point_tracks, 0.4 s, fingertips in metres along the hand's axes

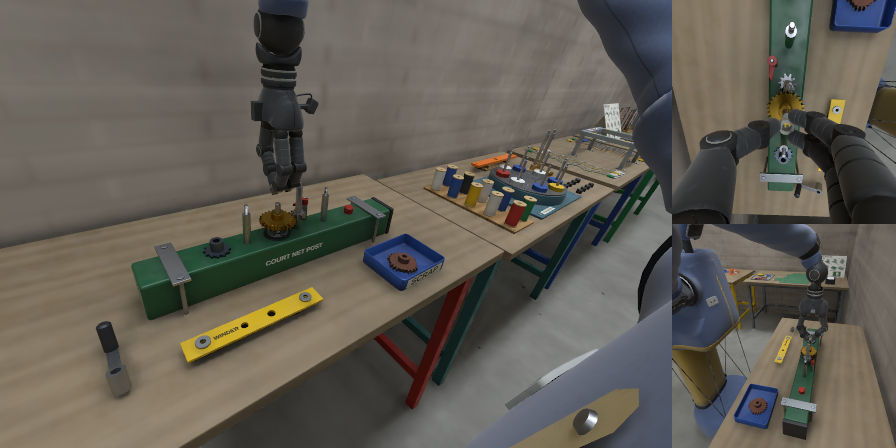R -118 -87 642, -11 85 51, 60 46 -65, 8, tips 0 -16 176, 15 15 178, -15 16 177. Camera 472, 11 -85 -51
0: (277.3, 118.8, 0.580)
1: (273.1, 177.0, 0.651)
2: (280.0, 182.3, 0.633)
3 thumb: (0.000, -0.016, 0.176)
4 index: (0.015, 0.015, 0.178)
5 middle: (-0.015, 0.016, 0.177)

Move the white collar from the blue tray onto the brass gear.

0: (278.2, 130.9, 0.592)
1: (274.4, 187.6, 0.659)
2: (279.3, 191.5, 0.647)
3 thumb: (0.000, -0.012, 0.175)
4 index: (0.015, 0.010, 0.176)
5 middle: (-0.015, 0.013, 0.176)
